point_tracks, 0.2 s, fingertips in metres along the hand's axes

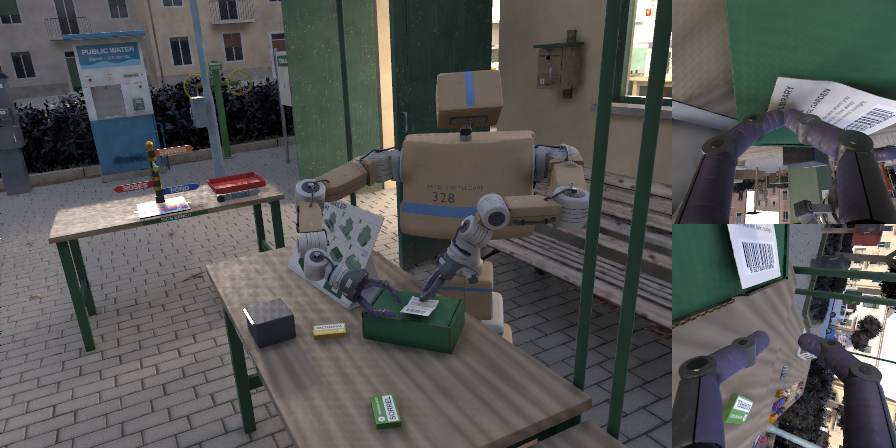R 146 210 1287, 85 43 -31, 26 -84 -47, 24, tips 0 -21 146, 0 20 146. L 242 202 1403, -51 77 38, -18 33 -93, 0, tips 0 6 143, 0 -6 144. Base. Camera 800, -8 -94 -33
0: (352.0, 283.7, 1.324)
1: (389.9, 312.5, 1.297)
2: (395.3, 299.2, 1.276)
3 thumb: (0.000, -0.021, 0.146)
4 index: (0.000, 0.020, 0.146)
10: (448.2, 263.7, 1.358)
11: (422.3, 297.7, 1.393)
12: (422.5, 294.3, 1.412)
13 thumb: (0.000, 0.006, 0.143)
14 index: (0.000, -0.006, 0.144)
base: (0.000, 0.000, 0.000)

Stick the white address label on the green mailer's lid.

0: (340.5, 279.1, 1.328)
1: (377.9, 307.8, 1.301)
2: (383.2, 294.4, 1.280)
3 thumb: (0.000, -0.020, 0.146)
4 index: (0.000, 0.021, 0.146)
10: (448.2, 266.1, 1.361)
11: (422.8, 300.1, 1.398)
12: (423.0, 296.6, 1.416)
13 thumb: (0.000, 0.005, 0.143)
14 index: (0.000, 0.000, 0.142)
